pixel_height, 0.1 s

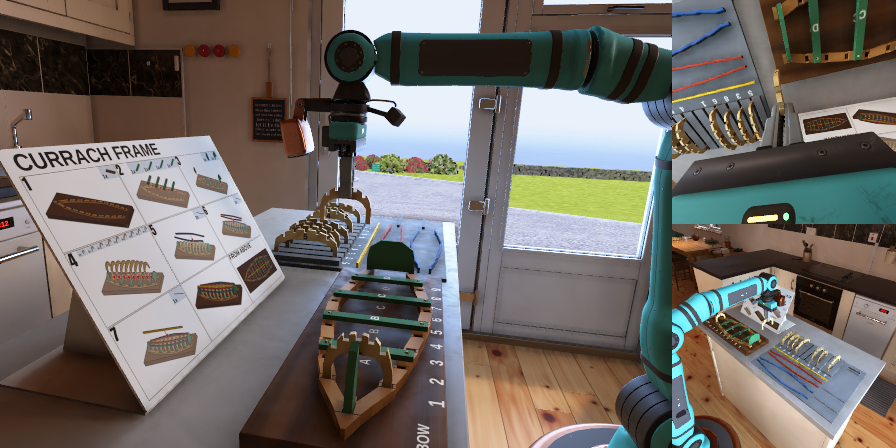R 23 131 808, 0 100 0, -21 0 -98, 5. Camera 309, 1 23 97, 100 -3 0

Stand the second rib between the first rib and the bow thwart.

R348200172499500500495
